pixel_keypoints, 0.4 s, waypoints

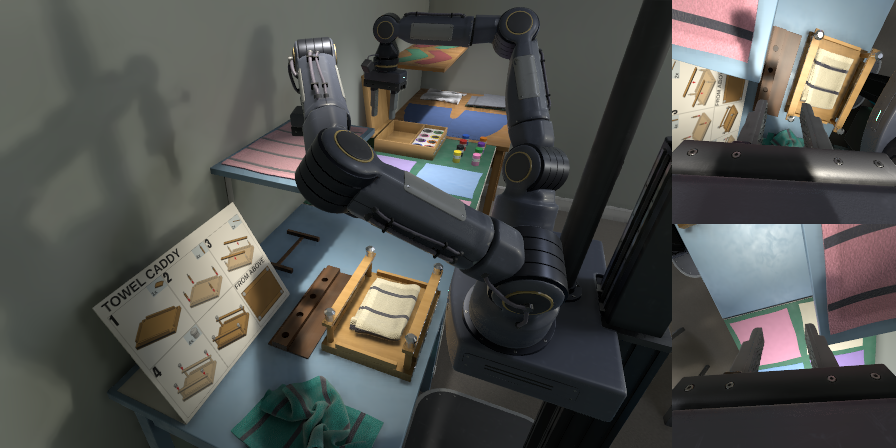R 136 -319 1193, 1 85 53, -83 -29 48, 46. L -28 -133 904, 5 77 63, 98 10 -20, 37. Base. Camera 794, 0 -84 -54

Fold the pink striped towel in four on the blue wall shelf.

R533265523541331527523326518 L476315565492391560470386565 B500500500
